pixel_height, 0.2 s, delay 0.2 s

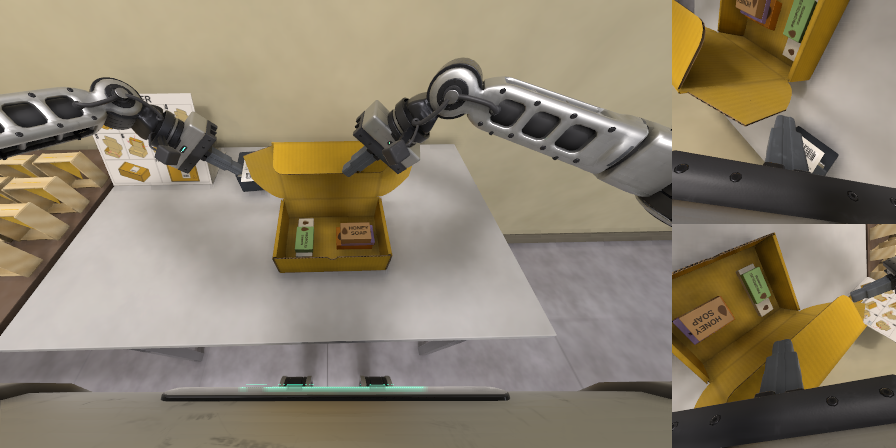R 27 300 349, -62 77 15, -77 -63 11, 0. L -229 348 408, 60 78 18, -76 63 -16, 0. Base. Head 0 54. Camera 538, 0 81 58, 100 0 0

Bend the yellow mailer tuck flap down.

R348171222500500499500 L235167189 B500500500
